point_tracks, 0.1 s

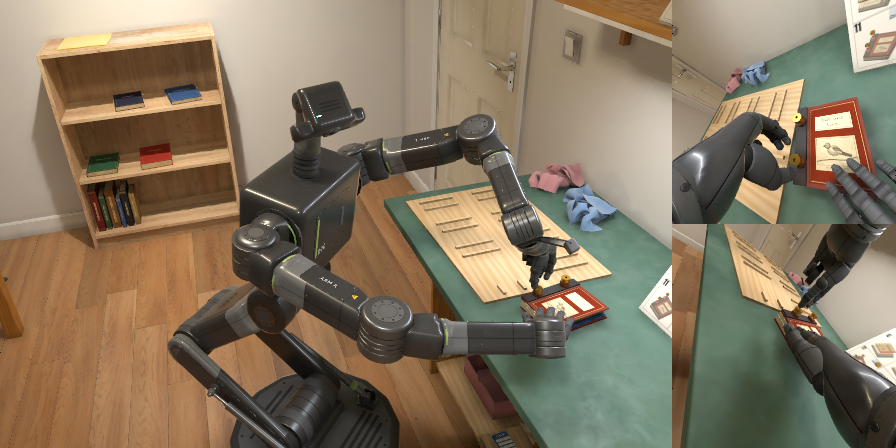R 445 279 1354, 16 72 68, 36 -68 64, 30, tips 55 104 74, 27 144 97, 4 153 102, -18 145 97, -40 123 85. L 474 128 1442, 6 85 52, -62 44 -65, 31, tips 15 -24 124, 24 -69 125, 6 -70 125, -10 -40 66, -21 -39 60. Base. Camera 955, -6 -86 -51
0: (542.0, 316.9, 1.273)
1: (536.3, 359.8, 1.338)
2: (539.7, 341.4, 1.370)
3: (0.055, 0.104, 0.074)
4: (0.027, 0.144, 0.097)
5: (0.004, 0.153, 0.102)
6: (-0.018, 0.145, 0.097)
7: (-0.040, 0.123, 0.085)
10: (544.3, 234.3, 1.380)
11: (533.8, 283.1, 1.426)
12: (542.7, 272.5, 1.458)
13: (0.015, -0.024, 0.124)
14: (0.024, -0.069, 0.125)
15: (0.006, -0.070, 0.125)
16: (-0.010, -0.040, 0.066)
17: (-0.021, -0.039, 0.060)
base: (0.000, 0.000, 0.000)

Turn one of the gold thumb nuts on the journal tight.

0: (542.2, 319.0, 1.281)
1: (535.9, 361.1, 1.346)
2: (538.3, 348.8, 1.370)
3: (0.056, 0.104, 0.075)
4: (0.027, 0.144, 0.098)
5: (0.002, 0.133, 0.120)
10: (543.8, 238.9, 1.381)
11: (533.3, 287.5, 1.427)
12: (542.1, 276.8, 1.460)
14: (0.024, -0.070, 0.125)
16: (-0.011, -0.040, 0.066)
